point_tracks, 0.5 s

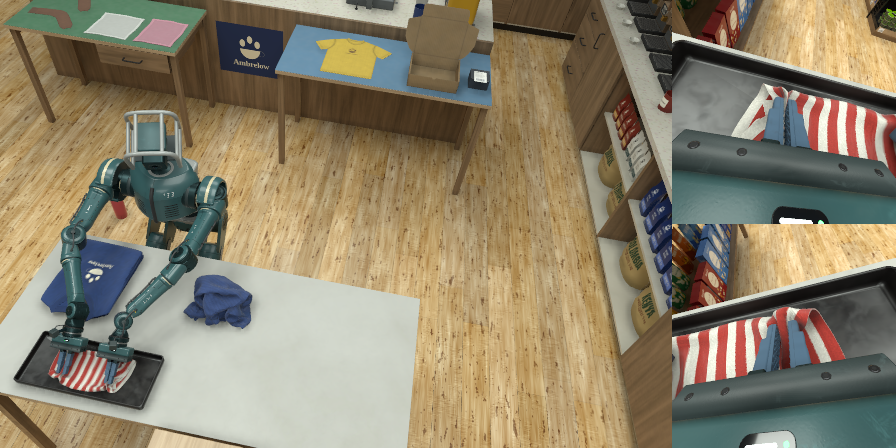R -965 516 1833, -19 97 -13, -98 -18 7, 13. L -797 548 1821, -19 97 -13, -98 -19 4, 4. Base. Camera 2618, 7 -66 -75
0: (70.4, 335.0, 1.849)
1: (66.0, 369.9, 1.832)
2: (57.4, 368.1, 1.834)
10: (116.3, 344.7, 1.837)
11: (104.6, 378.3, 1.822)
12: (111.2, 379.7, 1.821)
base: (0.000, 0.000, 0.000)

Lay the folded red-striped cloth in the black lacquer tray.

0: (70.2, 335.7, 1.849)
1: (65.1, 370.5, 1.832)
2: (57.9, 369.0, 1.834)
10: (116.3, 345.2, 1.838)
11: (104.5, 378.8, 1.823)
12: (111.4, 380.2, 1.822)
